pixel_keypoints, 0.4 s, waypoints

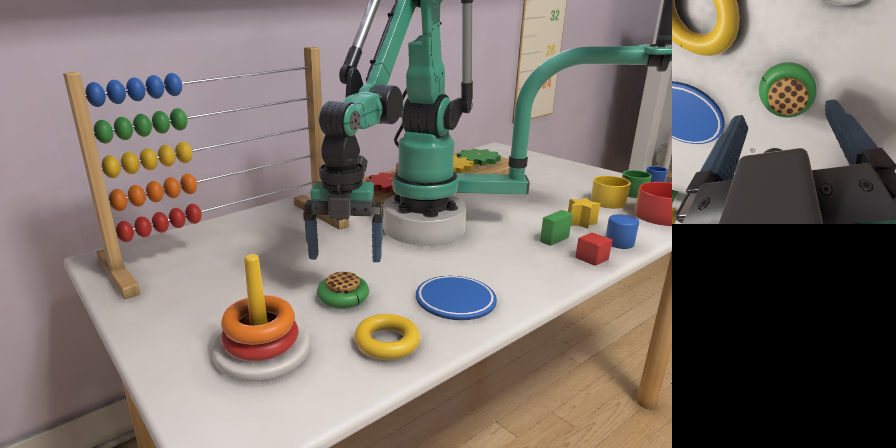R 12 36 725, 4 92 40, -98 -3 17, 76. Camera 898, -4 -92 -40

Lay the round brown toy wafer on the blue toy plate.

R502454525540577524471572524
